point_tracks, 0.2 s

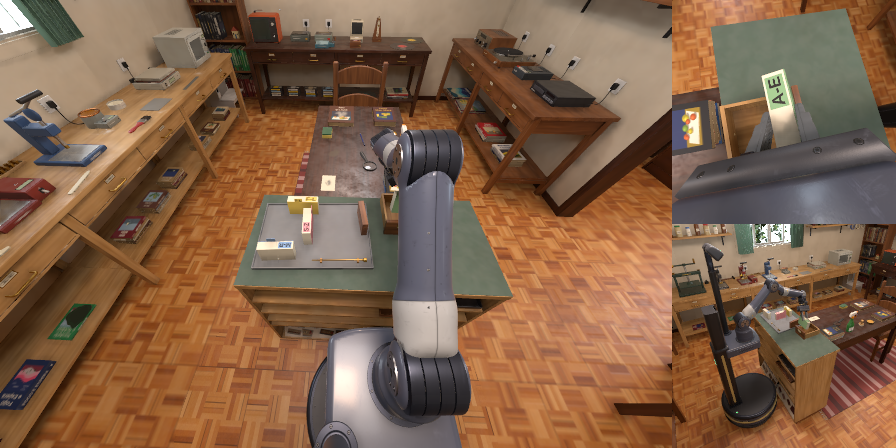R 271 -104 806, 55 65 52, -1 63 -77, 33. Base. Head 1 51. Camera 1598, 0 -62 -78
0: (396.8, 168.3, 0.743)
1: (408.6, 190.3, 0.826)
2: (412.4, 198.2, 0.785)
base: (0.000, 0.000, 0.000)
head: (0.021, 0.898)

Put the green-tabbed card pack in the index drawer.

0: (395.3, 173.8, 0.760)
1: (407.3, 195.6, 0.839)
2: (410.3, 202.0, 0.806)
head: (0.020, 0.896)
